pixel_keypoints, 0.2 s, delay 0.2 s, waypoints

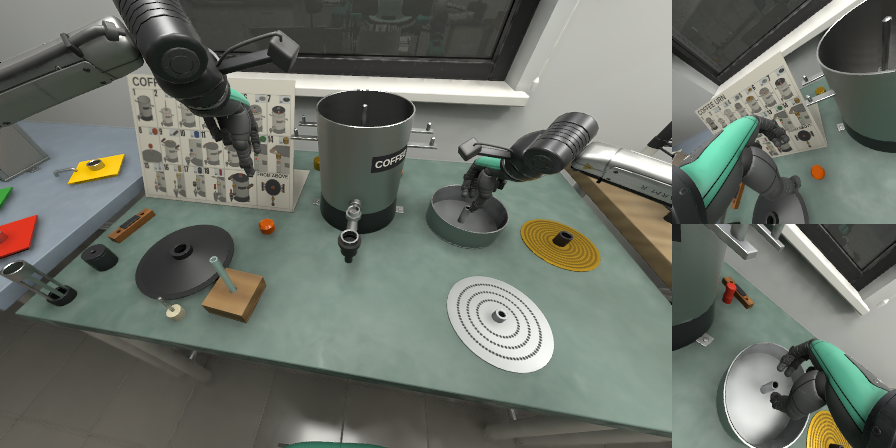R 304 -55 537, 2 67 74, 16 -74 66, 32, tips 15 23 124, 24 70 125, 6 70 125, -10 40 66, -21 39 60. L -151 -117 424, 2 67 75, 18 73 -66, 54, tips 15 -12 124, 24 -81 125, 6 -81 125, -10 -40 66, -21 -39 60. Base. Head 2 30. Camera 1169, -1 -69 -72

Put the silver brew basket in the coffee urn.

R659391499636473503631452495t500500500m500500500r500500500l501500499 L360344539383460536392424526t500500500i500500500m500500500r500500500l500500500 B500501500
